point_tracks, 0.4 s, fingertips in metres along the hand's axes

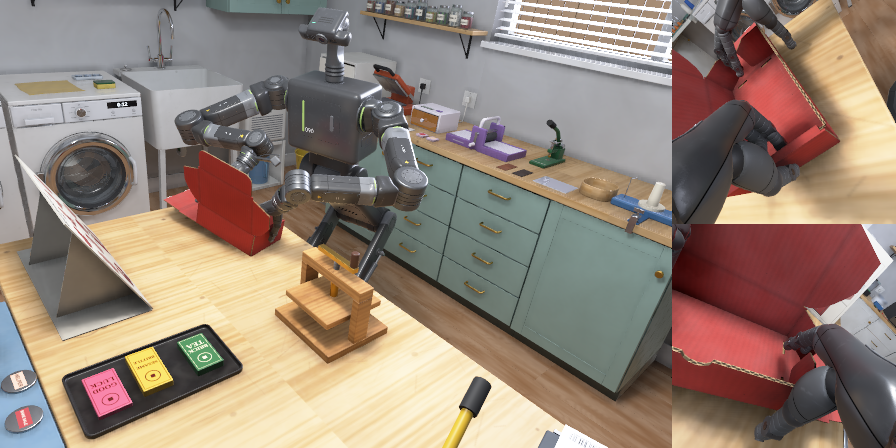R -338 -57 1538, -23 93 30, -62 10 -78, 96, tips 15 -8 124, 21 103 125, -6 113 122, -19 133 108, -32 113 96. L -201 34 1439, -12 88 46, 83 35 -44, 2, tips 15 -31 124, 17 -50 121, 7 -46 62, -10 -43 56, -22 -42 51. Base. Camera 1522, 10 -88 -46
0: (232.2, 167.5, 1.502)
1: (240.2, 203.3, 1.583)
2: (210.5, 206.0, 1.493)
3 thumb: (0.015, -0.008, 0.124)
4 index: (0.021, 0.103, 0.125)
5 middle: (-0.006, 0.113, 0.122)
6 ring: (-0.019, 0.133, 0.108)
7 little: (-0.032, 0.113, 0.096)
10: (268.0, 197.2, 1.383)
11: (268.5, 235.9, 1.434)
12: (262.8, 233.3, 1.444)
13 thumb: (0.015, -0.031, 0.124)
14 index: (0.017, -0.050, 0.121)
15 middle: (0.007, -0.046, 0.062)
16 ring: (-0.010, -0.043, 0.056)
17 little: (-0.022, -0.042, 0.051)
base: (0.000, 0.000, 0.000)

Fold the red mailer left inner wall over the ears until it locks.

0: (232.2, 154.0, 1.486)
1: (240.2, 190.9, 1.568)
2: (210.2, 192.9, 1.478)
5 middle: (-0.013, 0.120, 0.118)
6 ring: (-0.014, 0.128, 0.112)
7 little: (-0.032, 0.112, 0.097)
10: (268.3, 198.5, 1.385)
11: (268.5, 236.9, 1.437)
12: (263.2, 234.4, 1.446)
13 thumb: (0.017, -0.054, 0.117)
14 index: (0.019, -0.041, 0.117)
15 middle: (0.006, -0.046, 0.063)
